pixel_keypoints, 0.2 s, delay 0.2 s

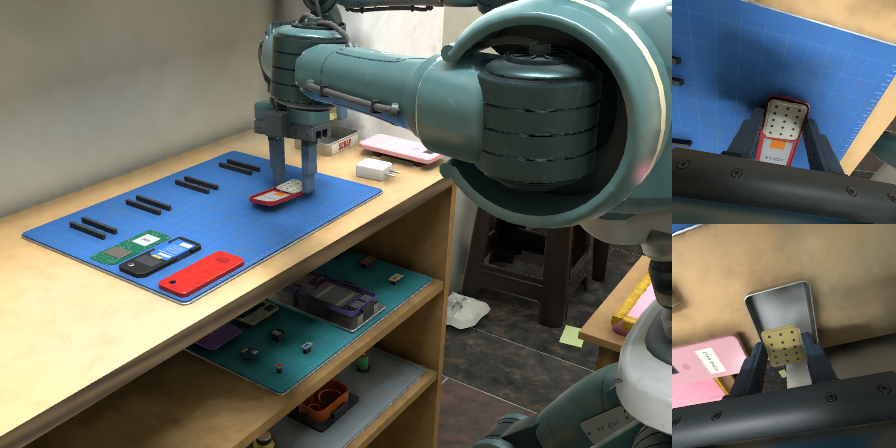R -10 -206 1387, 5 87 48, -79 -26 55, 40. L -65 -65 1186, 1 95 32, 81 18 -55, 46. Base. Camera 458, 1 -91 -41

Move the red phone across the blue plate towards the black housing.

R490230500506332501482324499 L455316503473437502441429500 B500500500
